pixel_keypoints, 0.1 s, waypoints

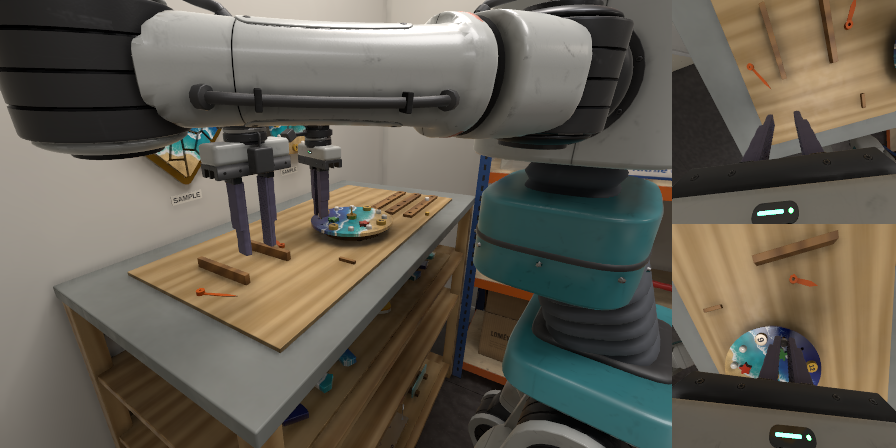R -38 -33 831, 3 94 35, -56 -27 78, 13. L -131 31 543, 2 94 35, 68 -27 68, 37. Base. Camera 334, -2 -94 -35

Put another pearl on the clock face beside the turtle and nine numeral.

R482415504487486510482483498 L413420500435518500406534500 B500500500
